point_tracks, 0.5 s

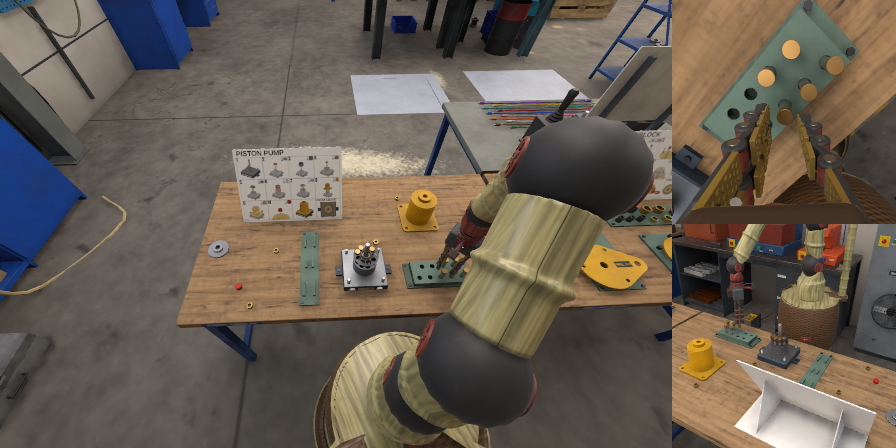R 373 139 883, 0 61 79, 74 54 -41, 28. Base. Camera 1734, 0 -61 -79
0: (460.4, 245.2, 0.788)
1: (440.5, 260.6, 0.892)
2: (453.5, 269.1, 0.873)
base: (0.000, 0.000, 0.000)

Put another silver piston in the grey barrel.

0: (459.0, 248.0, 0.799)
1: (439.4, 262.9, 0.903)
2: (452.2, 271.4, 0.884)
